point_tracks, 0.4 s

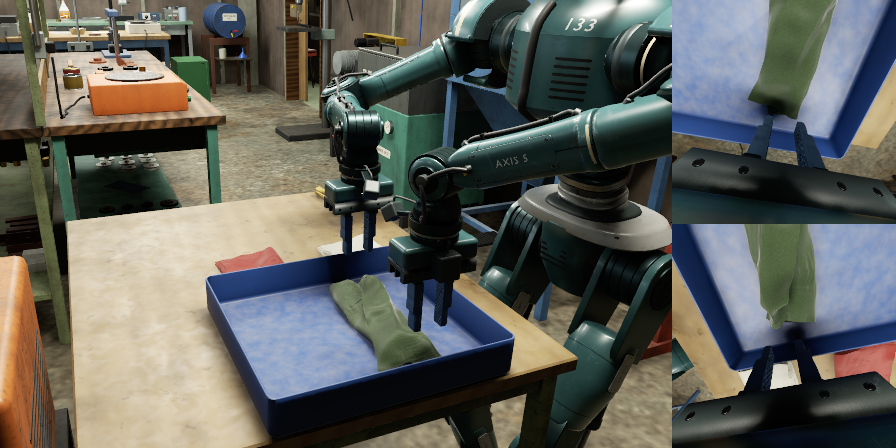R 38 38 1075, -1 93 38, -92 14 -38, 30. L 127 131 845, -1 93 37, 92 -13 36, 30. Base. Camera 518, 2 -93 -37
0: (358.5, 179.9, 1.030)
1: (369.2, 242.5, 1.085)
2: (343.8, 246.9, 1.066)
10: (433.0, 237.6, 0.801)
11: (442.5, 314.0, 0.854)
12: (410.8, 320.7, 0.836)
base: (0.000, 0.000, 0.000)

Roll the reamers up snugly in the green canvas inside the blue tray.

0: (365.3, 181.8, 1.026)
1: (373.4, 245.7, 1.077)
2: (351.5, 249.1, 1.060)
10: (436.0, 234.9, 0.814)
11: (440.9, 311.3, 0.865)
12: (415.1, 316.2, 0.850)
